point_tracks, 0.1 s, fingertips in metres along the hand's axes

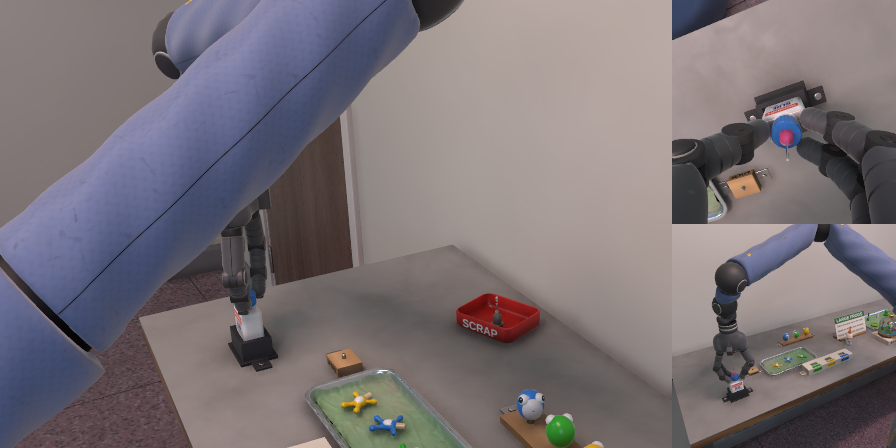R -126 94 1301, 8 93 36, 4 -37 93, 25, tips 0 -24 176, 15 24 178, -15 23 178. Camera 638, -9 -93 -36
0: (233.5, 209.6, 1.258)
1: (241.5, 297.8, 1.280)
2: (245.9, 283.7, 1.322)
3 thumb: (0.000, -0.024, 0.176)
4 index: (0.015, 0.024, 0.178)
5 middle: (-0.015, 0.023, 0.178)

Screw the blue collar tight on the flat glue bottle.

0: (233.5, 209.9, 1.258)
1: (248.3, 298.2, 1.278)
2: (240.3, 283.7, 1.325)
3 thumb: (0.000, -0.028, 0.176)
4 index: (0.015, 0.027, 0.179)
5 middle: (-0.015, 0.027, 0.178)
